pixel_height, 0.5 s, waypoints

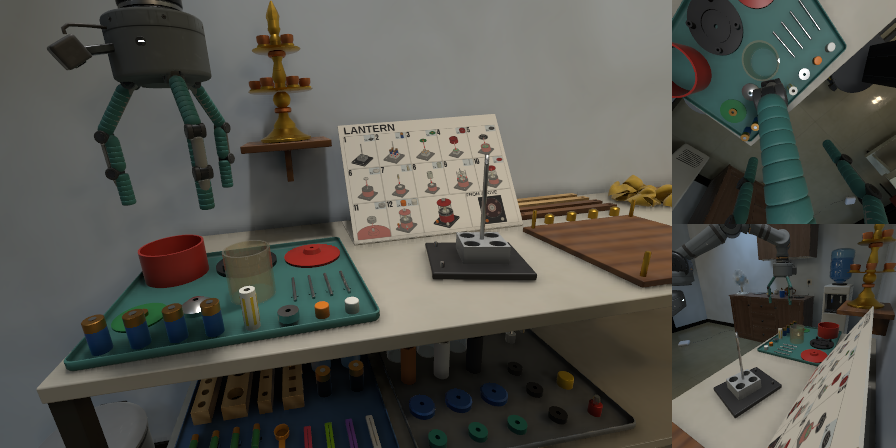R -190 85 413, 0 100 0, 99 0 13, 128. Base. Camera 286, -2 30 95, 100 7 0

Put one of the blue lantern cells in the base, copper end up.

R197234153500501500500 B500500500
